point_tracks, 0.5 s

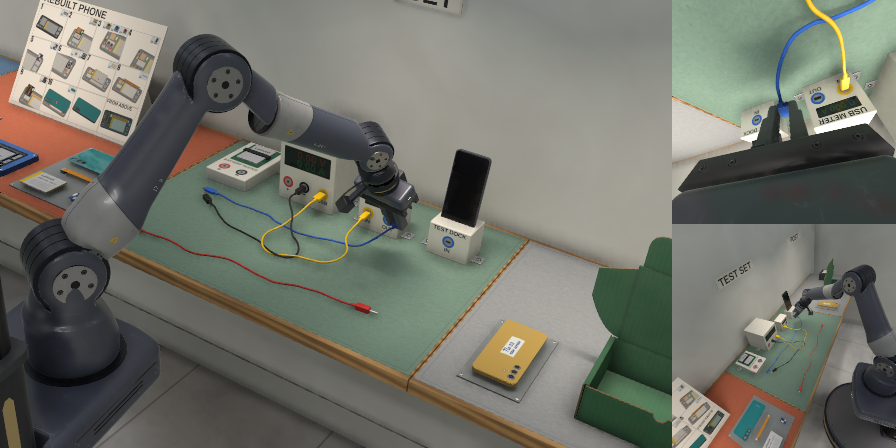R 117 -7 1645, 26 57 78, -76 -38 53, 16. Base. Camera 910, 7 -86 -51
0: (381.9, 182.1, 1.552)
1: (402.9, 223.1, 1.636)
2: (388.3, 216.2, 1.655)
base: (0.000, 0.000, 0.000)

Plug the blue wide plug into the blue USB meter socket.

0: (381.0, 180.0, 1.567)
1: (395.7, 217.1, 1.661)
2: (386.8, 213.8, 1.669)
